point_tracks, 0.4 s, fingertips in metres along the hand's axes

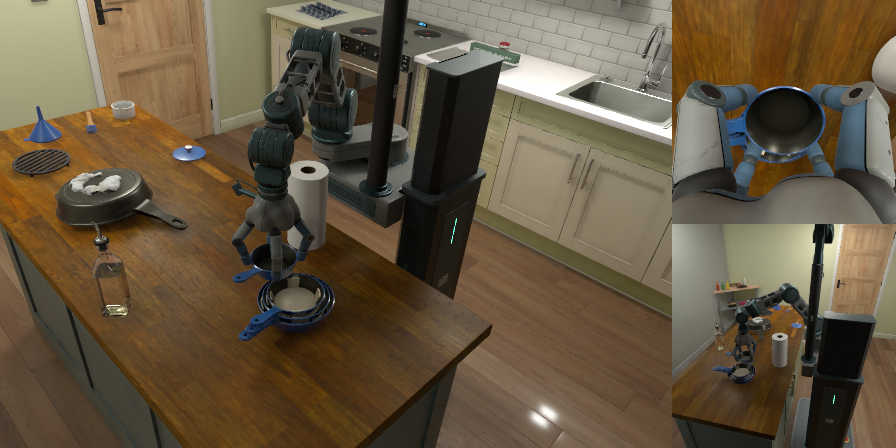R -134 70 1163, -5 83 56, 98 -6 18, 94, tips 0 -56 156, 56 0 157, 0 57 157, -57 0 157. Base. Camera 818, 5 -83 -56
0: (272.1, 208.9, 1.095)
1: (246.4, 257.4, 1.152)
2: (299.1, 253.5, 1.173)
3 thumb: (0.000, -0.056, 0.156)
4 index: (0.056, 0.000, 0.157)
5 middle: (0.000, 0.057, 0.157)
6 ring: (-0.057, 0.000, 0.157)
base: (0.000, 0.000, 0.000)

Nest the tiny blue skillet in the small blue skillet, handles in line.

0: (271.9, 208.0, 1.095)
1: (249.7, 256.4, 1.153)
2: (295.4, 253.0, 1.172)
3 thumb: (0.000, -0.030, 0.151)
4 index: (0.017, 0.002, 0.146)
5 middle: (-0.003, 0.015, 0.144)
6 ring: (-0.015, 0.002, 0.144)
base: (-0.072, 0.000, 0.001)
